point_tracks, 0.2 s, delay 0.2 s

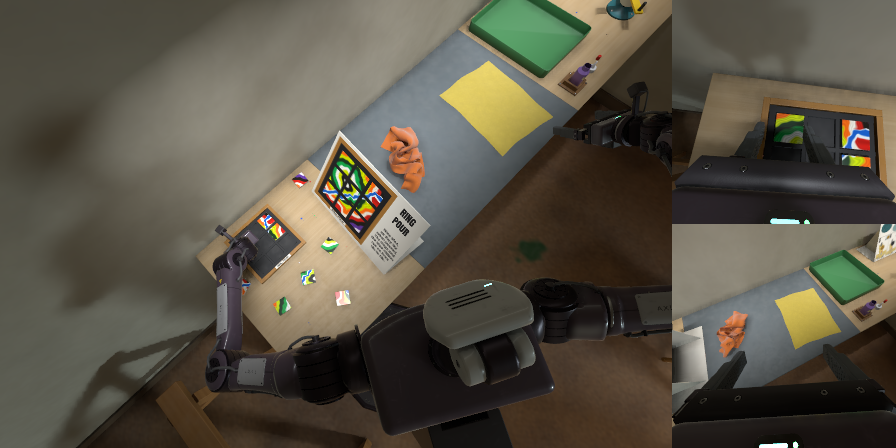R 627 -261 911, -19 -37 91, 94 -35 5, 110. L -344 69 1258, -32 -5 94, 69 -69 20, 55. Base. Camera 1251, -5 -32 -95
0: (621.3, 127.7, 0.802)
1: (555.4, 130.2, 0.907)
2: (600.7, 113.4, 0.914)
10: (240.7, 246.0, 1.144)
11: (246.1, 234.9, 1.265)
12: (230.4, 249.7, 1.250)
base: (0.000, 0.000, 0.000)

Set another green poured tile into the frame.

0: (621.6, 128.1, 0.801)
1: (555.7, 130.5, 0.906)
2: (601.1, 113.6, 0.913)
10: (238.4, 269.1, 1.097)
11: (242.7, 255.9, 1.219)
12: (227.1, 276.0, 1.199)
